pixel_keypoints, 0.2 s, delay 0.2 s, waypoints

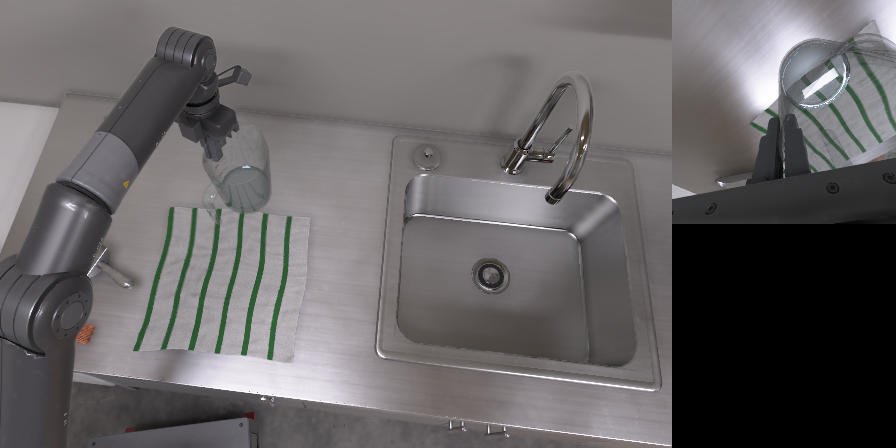R -229 -133 963, -2 54 84, 86 44 -26, 5. Camera 995, 1 -41 -91

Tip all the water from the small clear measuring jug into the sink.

R415368472419431474428437476
